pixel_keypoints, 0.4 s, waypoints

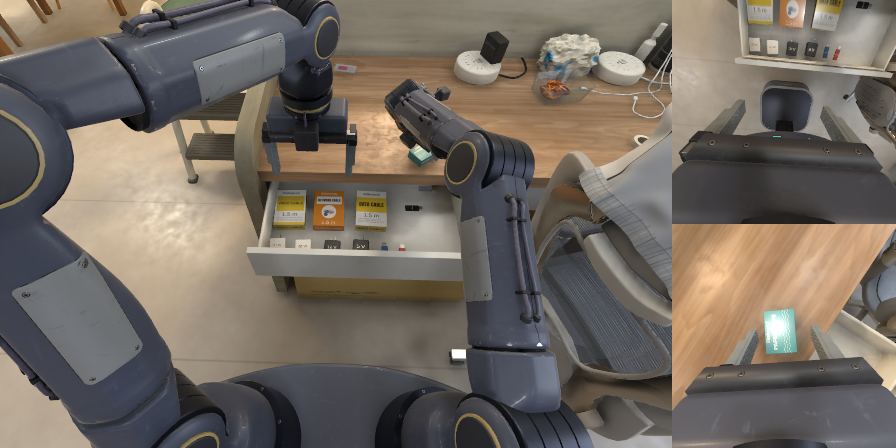R 241 -209 914, 42 23 88, 59 67 -46, 76. L -39 -94 566, 0 57 82, 100 3 -2, 110. Camera 829, 0 -57 -82

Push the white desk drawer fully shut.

R603407404594426419613470414 L471323500514416500437413500
